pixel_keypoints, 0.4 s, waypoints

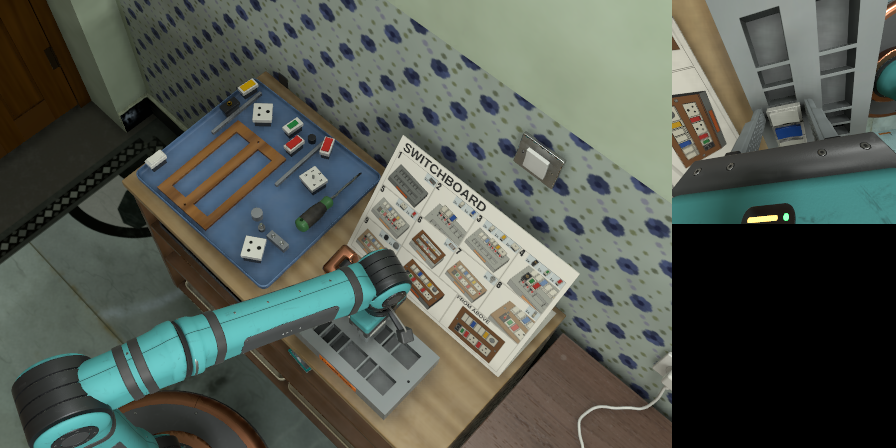R 79 201 1532, 0 47 88, -70 63 -34, 56. Camera 1500, 0 -47 -88

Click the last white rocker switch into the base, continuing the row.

R528588488539606489513644488
